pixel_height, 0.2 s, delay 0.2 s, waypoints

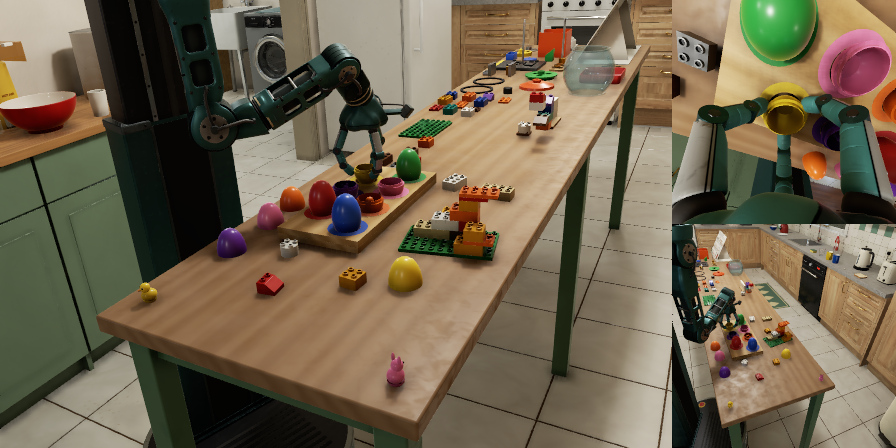R 31 434 1229, 0 100 0, -56 0 -83, 45, tips 0 -29 152, 27 16 152, -28 16 152. Base. Camera 487, -3 41 91, 100 8 0

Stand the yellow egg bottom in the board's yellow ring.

R365170047500500500510t500493500i506503500m494503500 B500500500
